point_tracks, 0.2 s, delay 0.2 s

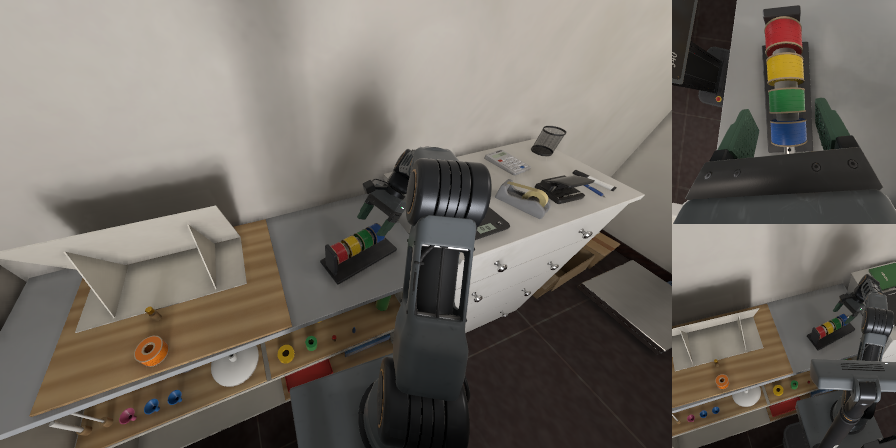R 106 -2 745, -50 81 32, -63 -59 51, 71. Base. Camera 658, 0 -71 -71
0: (395.3, 187.1, 0.707)
1: (382.9, 231.9, 0.721)
2: (361.0, 213.5, 0.768)
base: (0.000, 0.000, 0.000)

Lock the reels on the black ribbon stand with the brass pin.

0: (366.0, 192.1, 0.657)
1: (359.7, 239.4, 0.690)
2: (333.3, 221.7, 0.717)
